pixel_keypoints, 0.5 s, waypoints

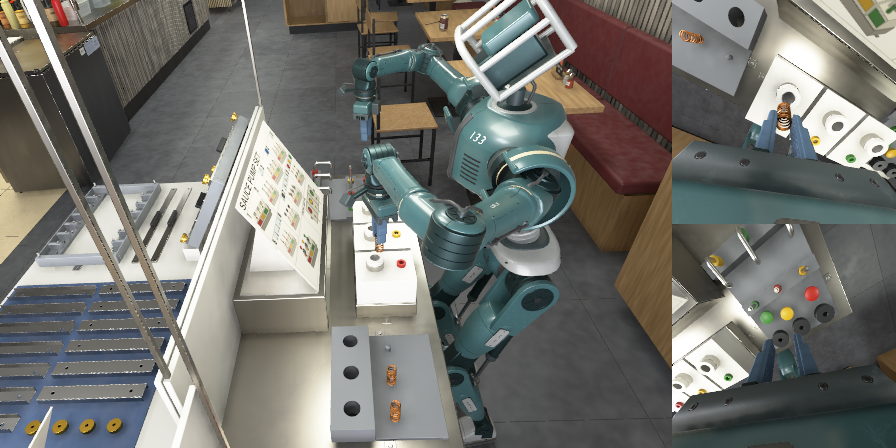R 98 -290 1432, 6 79 61, 35 -59 73, 27. L 104 26 1067, 6 80 60, -29 -56 77, 19. Base. Camera 913, -6 -79 -61

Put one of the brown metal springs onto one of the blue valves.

R528312500527370500531360500 L534391642533446625535452641
